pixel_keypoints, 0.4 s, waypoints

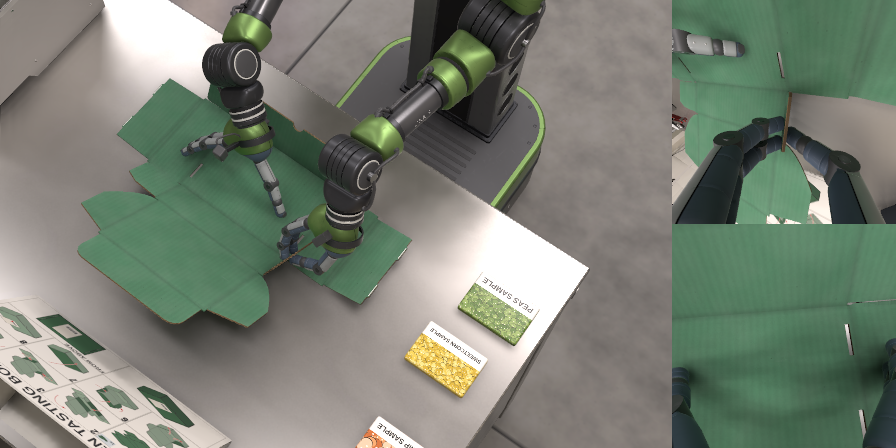R -182 -69 1943, -30 69 66, -80 -56 22, 126, tips 0 -103 127, 12 102 129, -12 103 128. L -70 50 1810, -59 36 72, 56 83 4, 0, tips 0 7 144, 12 -6 146, -12 -7 145. Base. Camera 1752, -1 -40 -92

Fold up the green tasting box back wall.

R415372511430478512366410510t500513510m500482512 L488450509464523506457510508t500478487i500519490m500518491 B500500500
